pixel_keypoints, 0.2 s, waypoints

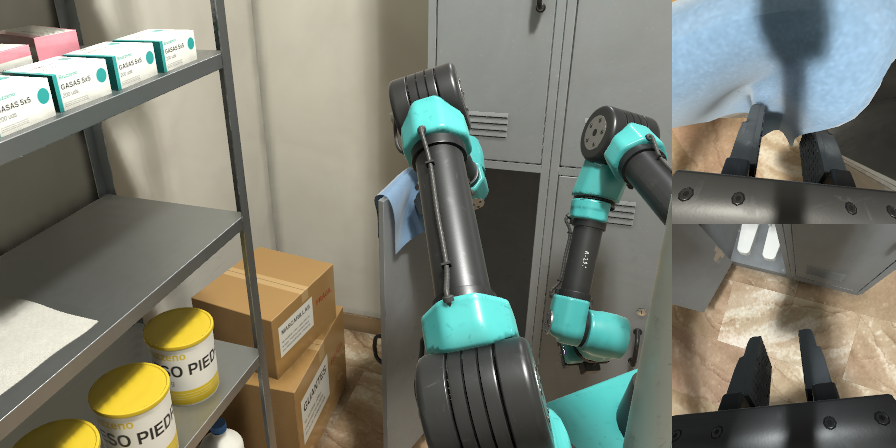R 523 296 1437, 1 43 90, 100 -6 2, 28. L 215 -50 1528, -26 46 85, 88 -25 40, 34. Camera 1515, -5 -90 -44

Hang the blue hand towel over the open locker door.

L616424494
